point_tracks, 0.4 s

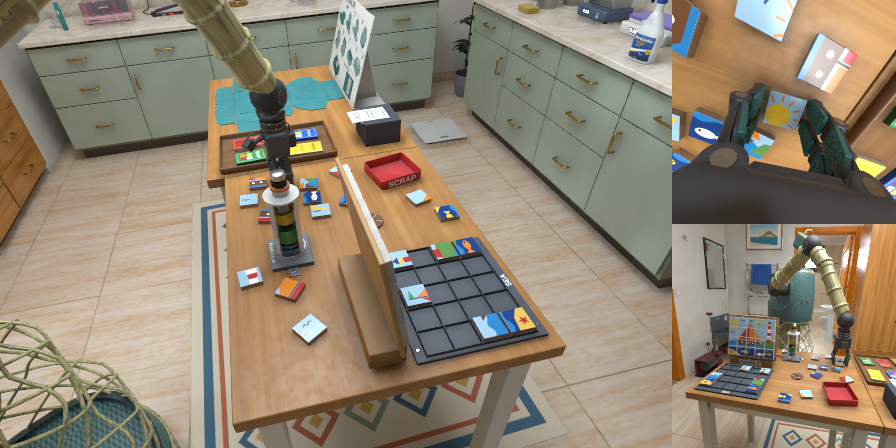R -144 -121 1152, 5 77 63, -28 -60 75, 55. Base. Camera 653, -6 -77 -63
0: (274.3, 137.0, 1.076)
1: (283.5, 185.1, 1.124)
2: (278.1, 170.4, 1.180)
base: (0.000, 0.000, 0.000)

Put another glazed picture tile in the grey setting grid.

0: (274.4, 137.1, 1.076)
1: (282.7, 182.7, 1.133)
2: (279.0, 172.9, 1.171)
